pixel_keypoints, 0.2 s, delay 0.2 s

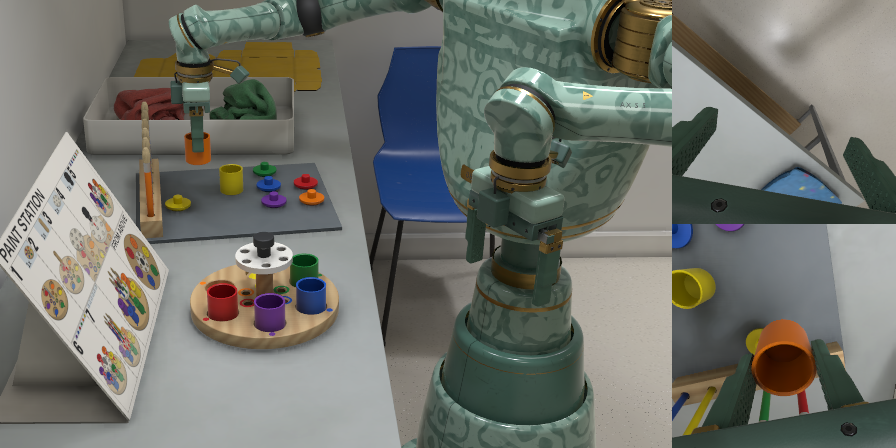R -261 -158 1811, -3 90 44, 17 44 -88, 47. L 207 59 1163, -2 90 45, 54 39 -75, 110. Base. Camera 843, 1 -89 -45

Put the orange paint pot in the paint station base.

R365305448367391449368411450 L679436500 B500500500
